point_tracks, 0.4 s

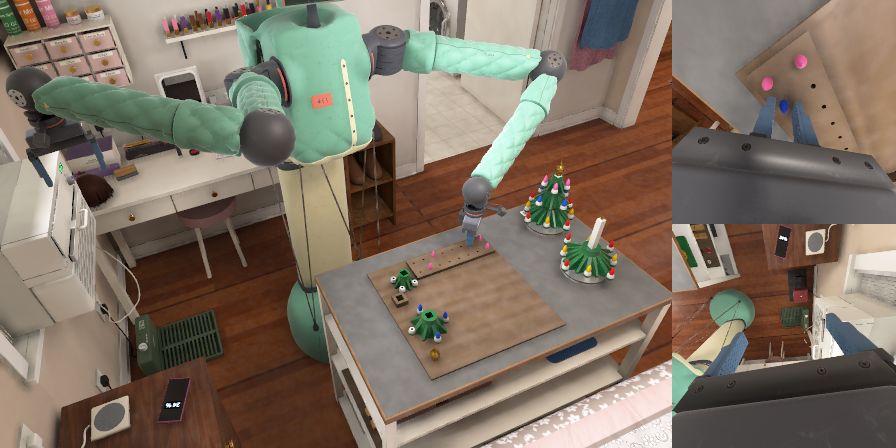R -611 -122 1123, 9 75 65, -88 37 -31, 110. L 459 54 1632, 9 76 65, -42 62 -67, 24. Base. Camera 1977, -9 -76 -65
0: (50.7, 125.8, 1.045)
1: (103.4, 162.1, 1.143)
2: (45.5, 180.6, 1.103)
10: (473.1, 211.6, 1.555)
11: (468.0, 242.9, 1.618)
12: (471.0, 234.7, 1.647)
base: (0.000, 0.000, 0.000)

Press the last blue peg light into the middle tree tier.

0: (50.7, 125.8, 1.045)
1: (103.3, 162.1, 1.143)
2: (45.4, 180.6, 1.103)
10: (473.2, 211.4, 1.554)
11: (468.9, 240.5, 1.625)
12: (470.3, 236.7, 1.639)
